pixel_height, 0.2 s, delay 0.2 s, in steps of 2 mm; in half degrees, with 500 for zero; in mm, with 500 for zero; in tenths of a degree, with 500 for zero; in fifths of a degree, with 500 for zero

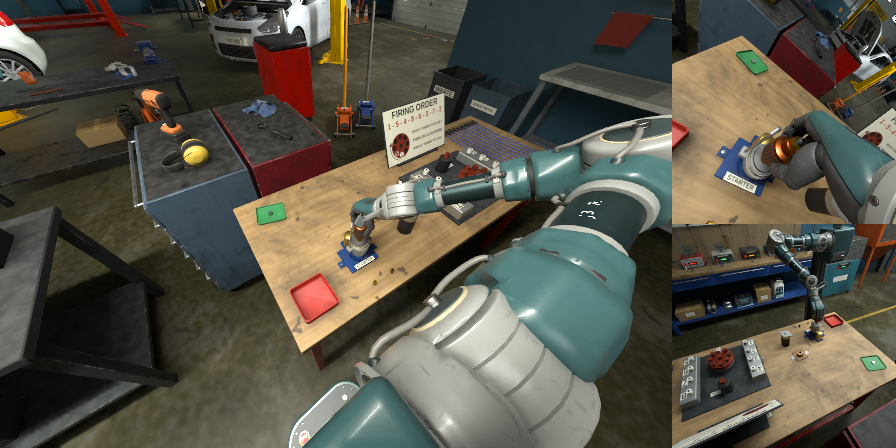R 80 548 439, 0 100 0, -53 0 85, 34, tips 16 24 124, 20 75 126, 3 71 126, -13 65 122, -27 67 110. Base. Head -38 50. Camera 1552, 0 77 64, 100 0 0

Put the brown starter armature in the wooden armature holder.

R361229497500500500485t503549473i500462485m502481493r500500500l500500500 B500500500 E501500
